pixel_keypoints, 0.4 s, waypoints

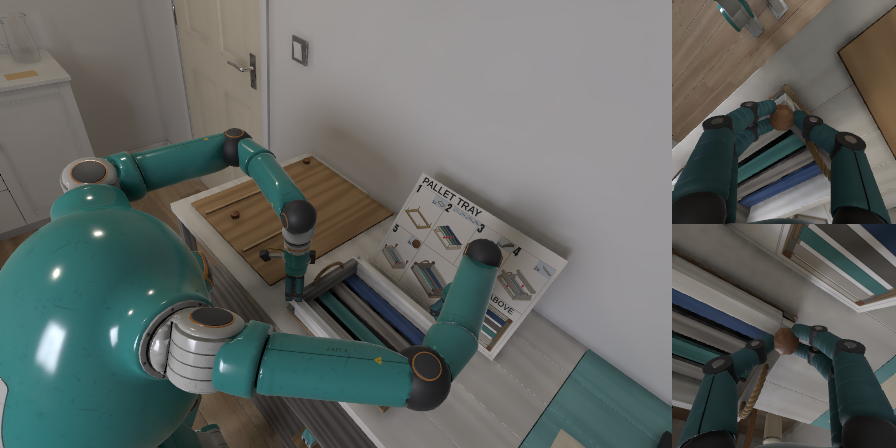R 269 242 945, -9 76 65, 96 25 -15, 15, tips 0 -16 145, 12 16 146, -12 16 146. L -101 160 982, -10 75 65, 0 -66 75, 17, tips 0 17 145, 12 -16 146, -12 -17 146. Base. Camera 1683, 10 -75 -66

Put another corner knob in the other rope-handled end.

R626604503607651502615654504t500515493i500487495m500489495 L460546502459591497458601508t500485494i500510497m500515494 B500500500
